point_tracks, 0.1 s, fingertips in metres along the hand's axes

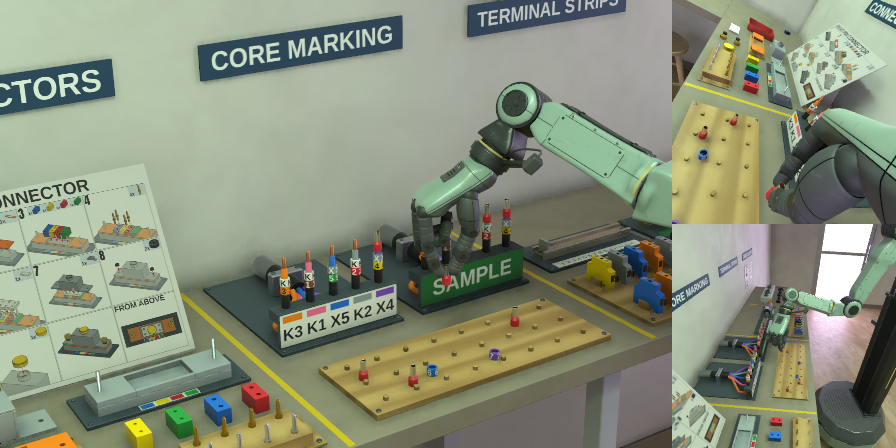R 165 63 1694, 3 95 31, -100 5 -6, 0, tips 19 44 148, 22 66 150, 8 53 84, -14 49 74. Base. Camera 804, -3 -93 -37
0: (444.1, 188.1, 1.657)
1: (450.8, 264.0, 1.694)
2: (437.7, 264.8, 1.693)
3 thumb: (0.019, 0.044, 0.148)
4 index: (0.022, 0.066, 0.150)
5 middle: (0.008, 0.053, 0.084)
6 ring: (-0.014, 0.049, 0.074)
base: (0.000, 0.000, 0.000)

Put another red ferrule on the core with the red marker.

0: (422.3, 159.8, 1.657)
1: (429.7, 236.4, 1.694)
2: (416.5, 237.2, 1.692)
3 thumb: (0.021, 0.053, 0.145)
4 index: (0.023, 0.055, 0.146)
5 middle: (0.008, 0.053, 0.080)
6 ring: (-0.014, 0.050, 0.071)
